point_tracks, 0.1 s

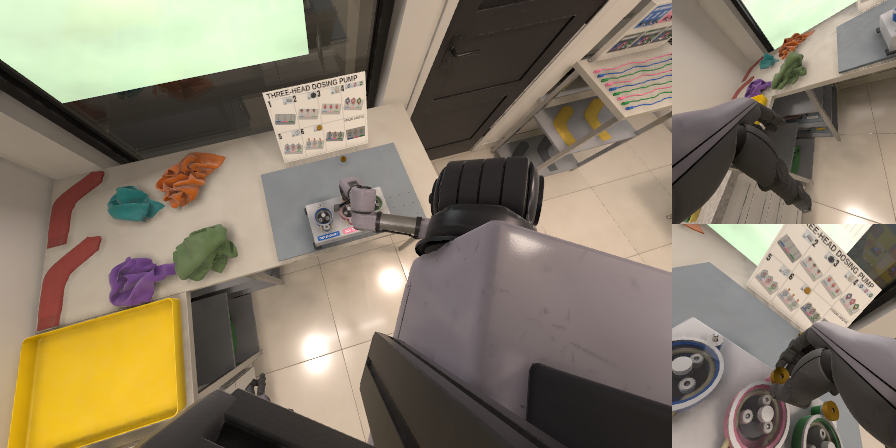R 39 -107 896, -1 32 95, -27 -91 31, 21, tips 16 28 125, 22 64 126, 5 63 125, -12 42 59, -27 39 54. L -164 459 596, 0 32 95, 78 60 -20, 96, tips 15 12 123, 26 -105 124, 5 -106 125, -16 -106 122, -40 -102 103. Base. Camera 1732, 0 -31 -95
0: (346.3, 181.4, 0.782)
1: (346.1, 200.8, 0.889)
2: (343.3, 191.9, 0.902)
3: (0.016, 0.028, 0.125)
4: (0.022, 0.064, 0.126)
5: (0.005, 0.063, 0.125)
6: (-0.012, 0.042, 0.059)
7: (-0.027, 0.039, 0.054)
10: (259.0, 418.6, 0.482)
11: (289.5, 412.4, 0.584)
12: (258.1, 379.5, 0.607)
13: (0.015, 0.012, 0.123)
14: (0.026, -0.105, 0.124)
15: (0.005, -0.106, 0.125)
16: (-0.016, -0.106, 0.122)
17: (-0.040, -0.102, 0.103)
base: (0.000, 0.000, 0.000)

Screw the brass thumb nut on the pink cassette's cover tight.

0: (346.0, 181.7, 0.782)
1: (343.9, 199.2, 0.892)
2: (345.3, 193.6, 0.899)
3: (0.016, 0.033, 0.123)
4: (0.021, 0.060, 0.124)
5: (0.005, 0.061, 0.124)
6: (-0.012, 0.042, 0.058)
10: (258.9, 418.6, 0.482)
11: (289.5, 412.4, 0.584)
12: (258.1, 379.5, 0.607)
